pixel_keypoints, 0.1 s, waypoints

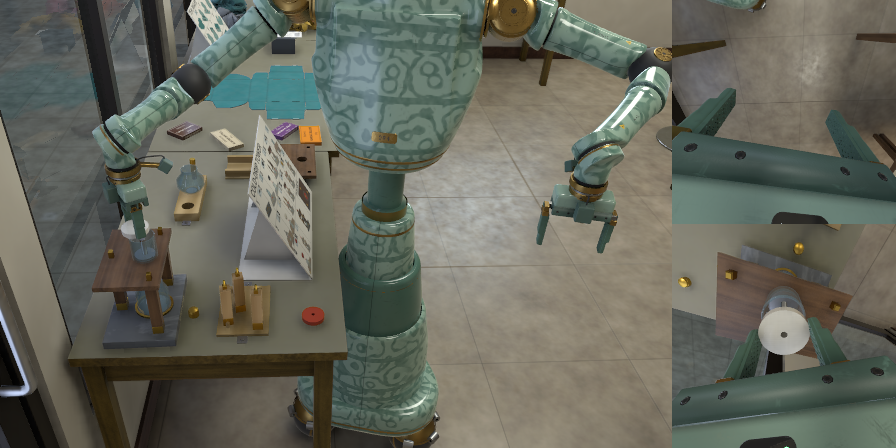R -433 2 1342, -2 82 58, 56 49 -67, 57. L 483 37 1285, -3 82 58, 98 14 -15, 110. Base. Camera 1051, 3 -82 -58

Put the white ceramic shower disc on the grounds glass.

R293430503297491500308512505 L746452500
